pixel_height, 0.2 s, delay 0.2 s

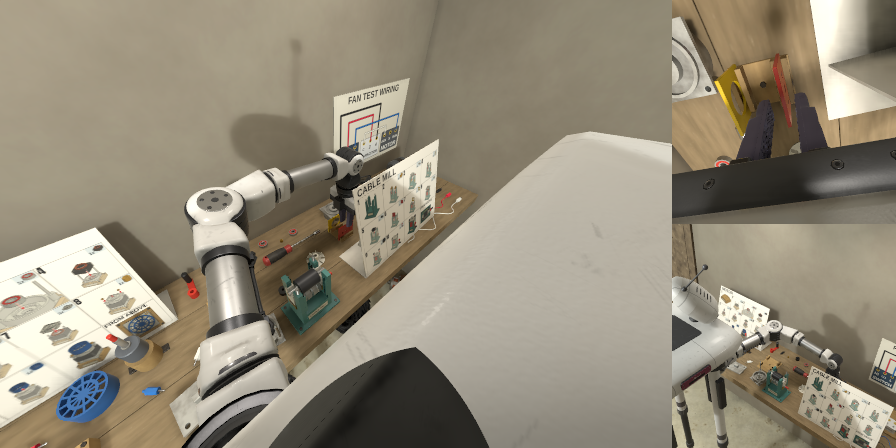R 34 524 562, 0 100 1, 67 1 -75, 22. Base. Camera 608, 0 69 72, 100 0 0

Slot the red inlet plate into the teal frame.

R345222071 B500500500
